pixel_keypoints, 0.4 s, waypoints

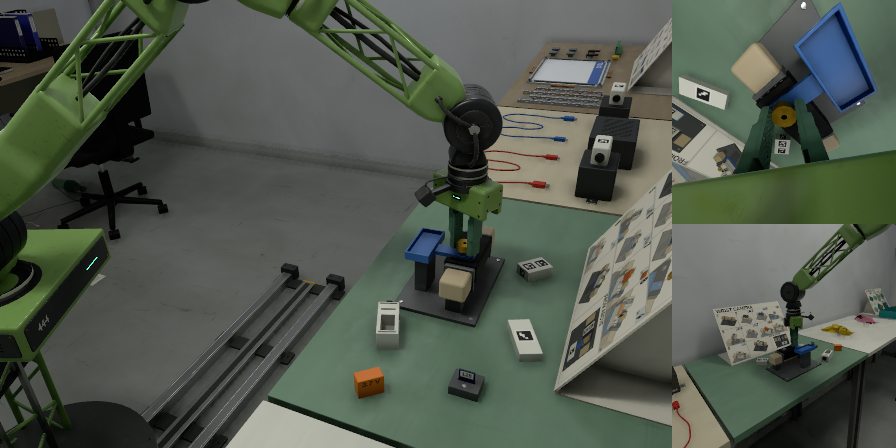R 224 46 1012, 7 87 49, -60 -35 71, 27. Base. Camera 648, -6 -87 -49

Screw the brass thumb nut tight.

R629446500633551491619525508 B500501500
